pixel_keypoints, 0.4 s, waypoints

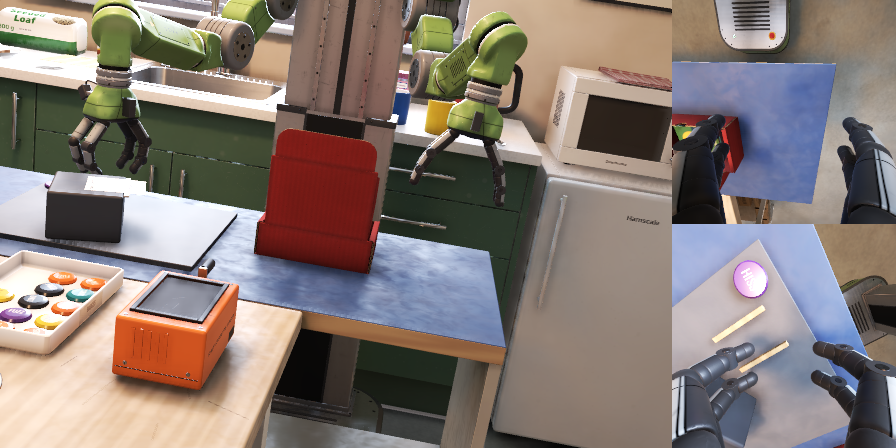R -400 -97 1448, -13 95 29, 60 -16 79, 61, tips 19 -39 140, 18 39 140, -18 39 140, -18 -39 140. L 209 -64 1410, -23 94 23, 96 25 -6, 126, tips 18 74 147, 18 -74 147, -18 -74 147, -18 74 146. Base. Camera 452, 14 -95 -29

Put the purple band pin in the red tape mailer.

R225320515209427508233411520t500500500i500501500m500500500r500499500 L638342500660459500578427500i500500500m500500500r500500500 B500500500
